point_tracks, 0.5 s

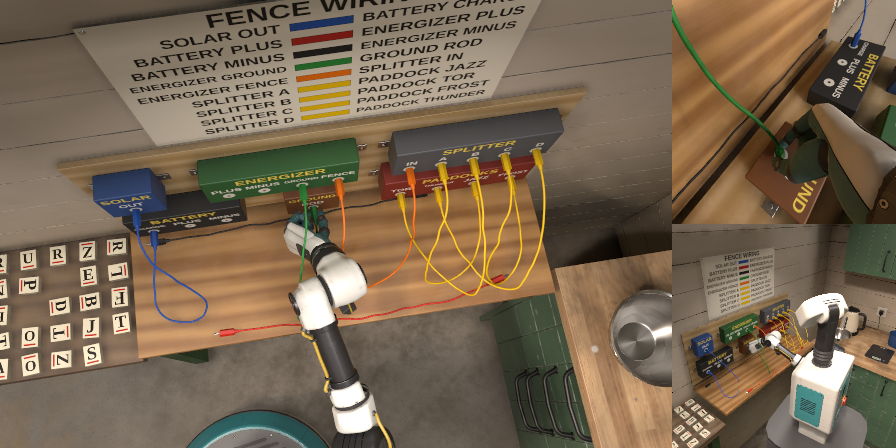R -45 -16 1242, 19 -68 71, -96 3 29, 3, tips 14 34 124, 16 59 126, 7 45 63, -10 43 56, -22 42 51. Base. Camera 1293, 0 -27 -96
0: (299.1, 257.1, 1.157)
1: (318.1, 214.8, 1.238)
2: (307.7, 215.2, 1.245)
3: (0.014, 0.034, 0.124)
4: (0.016, 0.059, 0.126)
5: (0.007, 0.045, 0.063)
6: (-0.010, 0.043, 0.056)
7: (-0.022, 0.042, 0.051)
base: (0.000, 0.000, 0.000)

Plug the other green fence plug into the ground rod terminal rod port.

0: (299.0, 258.4, 1.151)
1: (321.2, 215.8, 1.231)
2: (305.2, 216.2, 1.241)
3: (0.015, 0.026, 0.124)
4: (0.015, 0.068, 0.125)
5: (0.006, 0.044, 0.069)
6: (-0.010, 0.040, 0.061)
7: (-0.021, 0.040, 0.056)
